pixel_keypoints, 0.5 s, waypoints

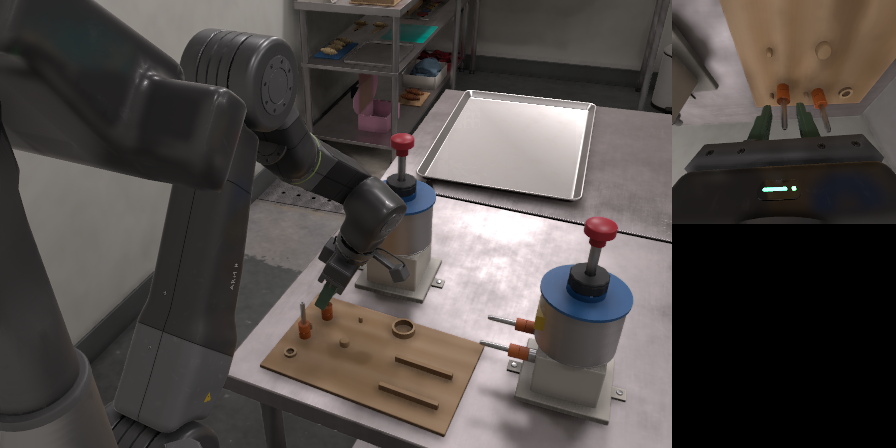R -16 128 1134, -36 67 65, -40 51 -76, 35. Base. Camera 791, -4 -83 -55

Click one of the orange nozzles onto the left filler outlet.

R515559514498607513485635513 B500500500
